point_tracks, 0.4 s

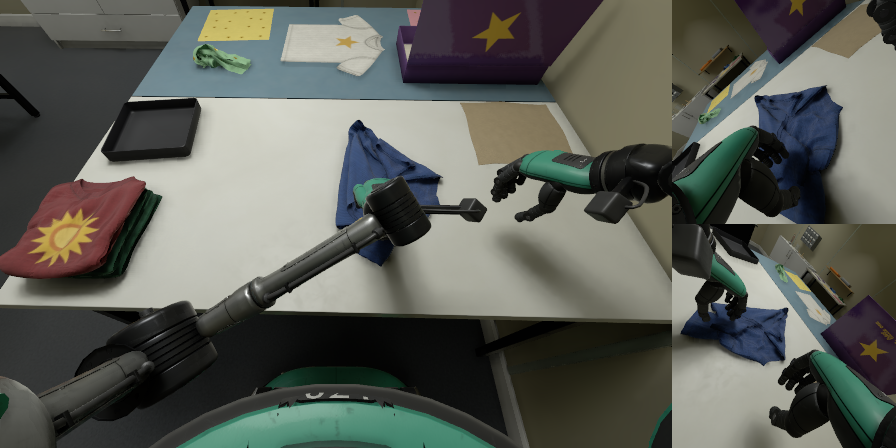R 303 -33 492, -2 50 87, -49 -76 43, 32, tips 15 23 124, 21 70 125, 4 70 125, -13 70 121, -27 72 109. L 87 -5 549, 0 51 86, 0 86 -51, 42, tips 15 -19 124, 21 -75 125, 4 -75 125, -13 -76 121, -27 -78 109. Base. Head 0 51. Camera 1297, 0 -54 -84
0: (558.8, 154.8, 0.388)
1: (521.8, 215.2, 0.481)
2: (499.1, 193.2, 0.503)
3: (0.015, 0.023, 0.124)
4: (0.021, 0.070, 0.125)
5: (0.004, 0.070, 0.125)
6: (-0.013, 0.070, 0.121)
7: (-0.027, 0.072, 0.109)
10: (390.4, 180.8, 0.446)
11: (381.5, 234.6, 0.534)
12: (378.9, 207.3, 0.565)
13: (0.015, -0.019, 0.124)
14: (0.021, -0.075, 0.125)
15: (0.004, -0.075, 0.125)
16: (-0.013, -0.076, 0.121)
17: (-0.027, -0.078, 0.109)
base: (0.000, 0.000, 0.000)
head: (0.001, 0.892)

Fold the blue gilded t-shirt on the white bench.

0: (558.8, 154.8, 0.388)
1: (521.7, 215.1, 0.481)
2: (499.1, 193.3, 0.503)
5: (0.004, 0.071, 0.125)
6: (-0.013, 0.071, 0.122)
7: (-0.027, 0.072, 0.110)
10: (389.4, 187.9, 0.463)
11: (381.0, 239.0, 0.550)
12: (378.5, 212.1, 0.582)
13: (0.015, -0.018, 0.124)
head: (0.001, 0.891)
